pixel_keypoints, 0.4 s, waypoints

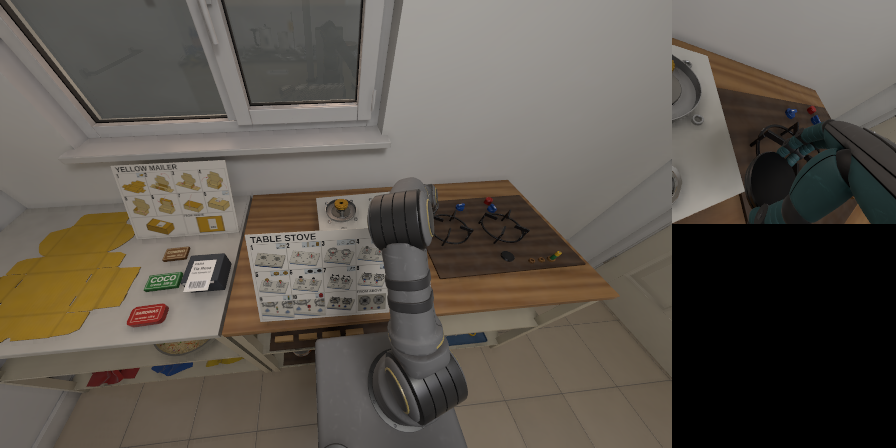R 316 -15 809, 2 64 76, 76 -51 40, 54, tips 13 6 105, 20 72 105, 6 73 106. Base. Head -6 49. Camera 755, 0 -66 -75

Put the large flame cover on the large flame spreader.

R547436563540479556546465556t500511499i499495500m500495499 B500500500
